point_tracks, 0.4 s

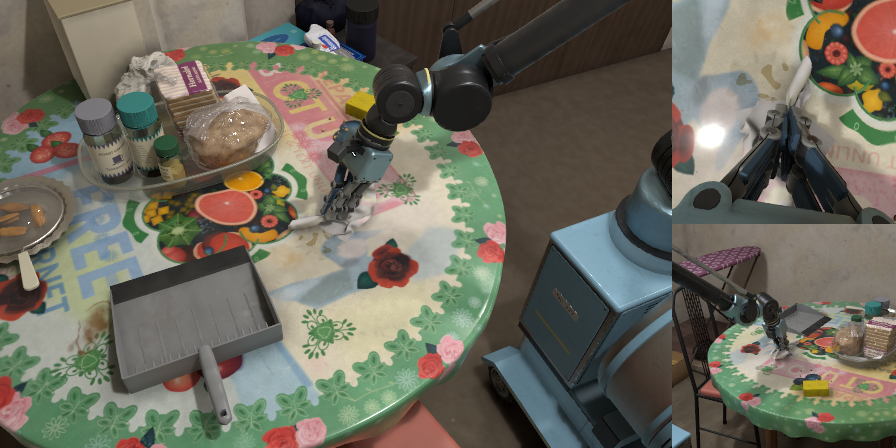R 1 -28 1105, -39 74 55, -45 -67 59, 2. Camera 832, 0 -67 -75
0: (362.2, 157.1, 1.039)
1: (338.1, 212.2, 1.098)
2: (332.9, 204.5, 1.111)

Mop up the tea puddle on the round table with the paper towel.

0: (356.2, 179.4, 1.004)
1: (331.7, 234.9, 1.063)
2: (326.8, 227.5, 1.075)
